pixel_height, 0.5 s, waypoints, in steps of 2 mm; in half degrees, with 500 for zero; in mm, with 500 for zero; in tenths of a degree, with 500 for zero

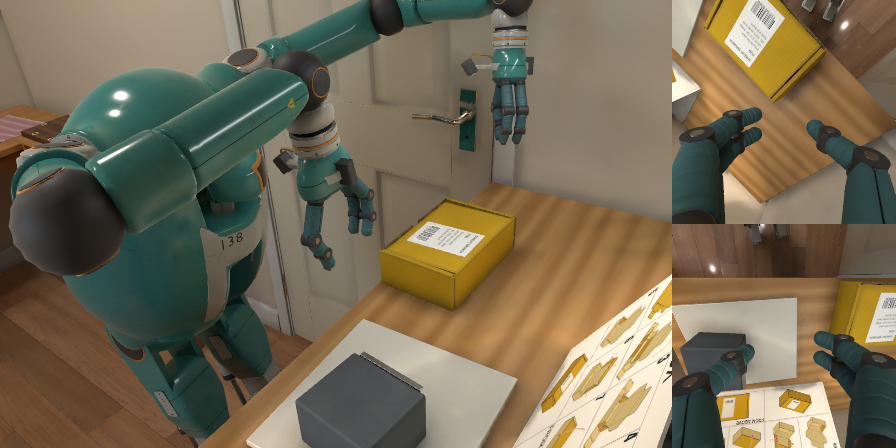R -28 425 669, 14 99 5, 57 -12 81, 62, tips 0 -40 146, 12 39 147, -12 39 147. L 268 414 974, -7 96 -28, -4 28 96, 46, tips 0 33 146, 12 -31 147, -12 -31 146. Base. Camera 1503, -5 51 86, 100 9 0

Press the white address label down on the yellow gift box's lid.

R342241539500500500499t500500500i500500500m500501501 L503133544499499500501t500500500i500500500m500500500 B500499500
